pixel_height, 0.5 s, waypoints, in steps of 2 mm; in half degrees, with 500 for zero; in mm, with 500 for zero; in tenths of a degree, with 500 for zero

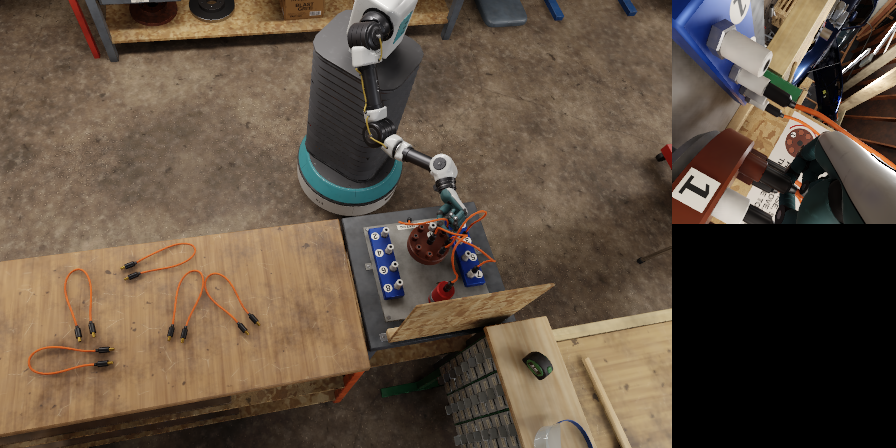R 482 1389 688, -48 19 -85, 87 1 -49, 0, tips 16 44 106, 19 53 107, 6 47 66, -10 41 57, -22 41 51. Base. Camera 2387, 9 89 45, 100 -10 0

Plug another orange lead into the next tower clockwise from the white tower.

R440235484505500501500t509530474i508471473m500498497r500502499l500500500 B500500500
